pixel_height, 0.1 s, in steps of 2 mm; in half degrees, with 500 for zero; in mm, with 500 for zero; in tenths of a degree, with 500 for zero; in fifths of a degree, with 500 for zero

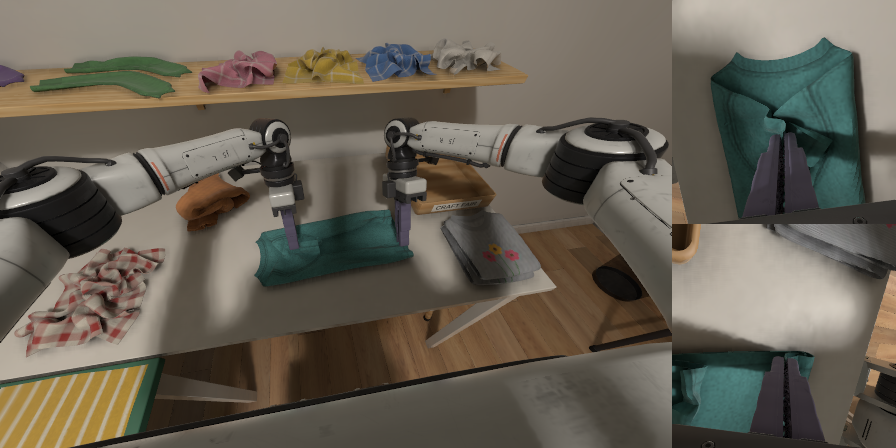R 173 477 335, 11 87 -49, 20 -50 -84, 3. L -108 472 322, 7 95 -30, -22 31 93, 3. Base. Head -9 51. Camera 1284, 0 78 63, 100 0 0

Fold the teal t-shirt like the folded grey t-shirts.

R401237404500500500502 L292241406499500499497 B500500500
